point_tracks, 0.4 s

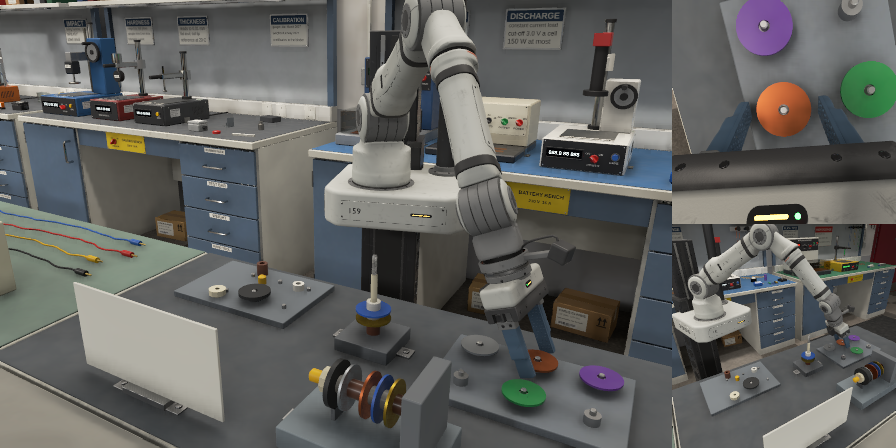R 284 188 791, 33 94 5, -63 25 -74, 69. Base. Camera 466, 0 -95 -32
0: (508.5, 275.9, 0.786)
1: (546.0, 342.5, 0.824)
2: (523.1, 369.5, 0.759)
base: (0.000, 0.000, 0.000)

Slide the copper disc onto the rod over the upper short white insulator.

0: (508.4, 275.9, 0.786)
1: (543.6, 345.3, 0.817)
2: (525.8, 366.2, 0.766)
